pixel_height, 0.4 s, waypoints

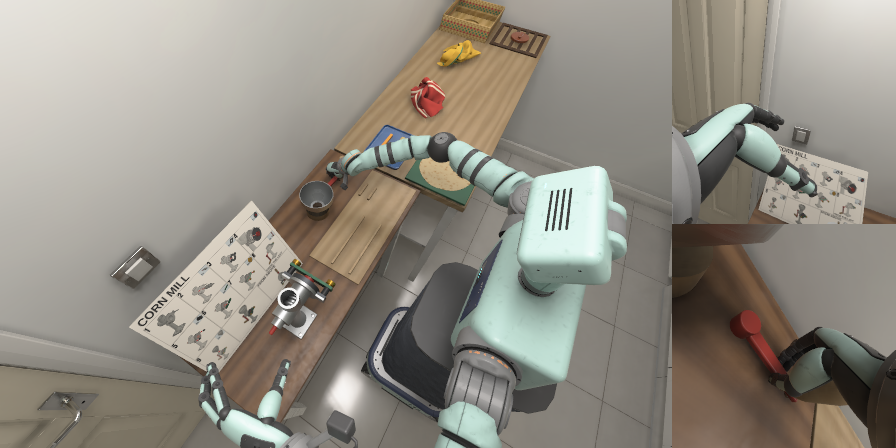R -2 969 794, 12 97 19, -82 -1 57, 12, tips 13 28 103, 17 52 104, 4 53 104. L -121 467 43, -20 50 84, 97 22 10, 81, tips 13 10 103, 18 -89 104, 3 -89 105. Base. Camera 982, 0 86 51, 100 0 0

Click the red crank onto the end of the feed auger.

R335177014500500500488t504532483i500476489m500489495 L248368515
